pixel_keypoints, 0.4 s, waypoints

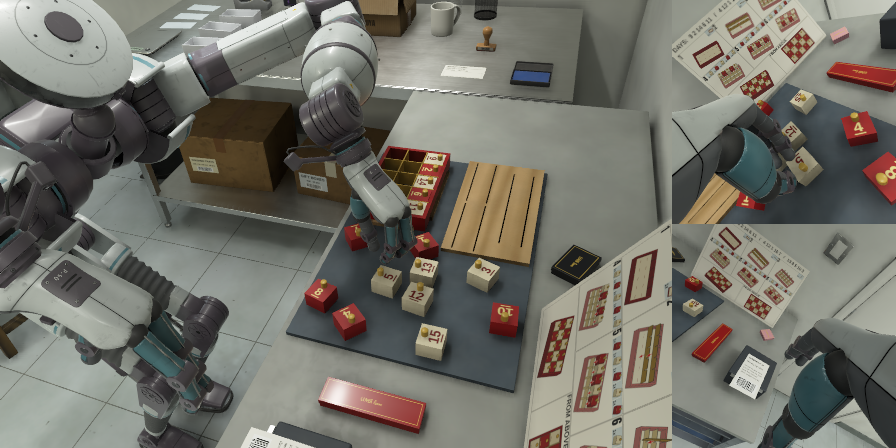R -212 158 590, 8 75 65, 93 18 -33, 119, tips 21 -14 152, 30 130 154, 6 130 155. L 82 41 975, 9 74 66, -73 -40 55, 14, tips 22 -40 153, 34 -75 155, 9 -75 154. Base. Camera 765, -9 -76 -65

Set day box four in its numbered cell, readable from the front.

R264604499257690499359739498t500500500 L515514428516581439525605427t500500500i500499500m500500500 B501501500
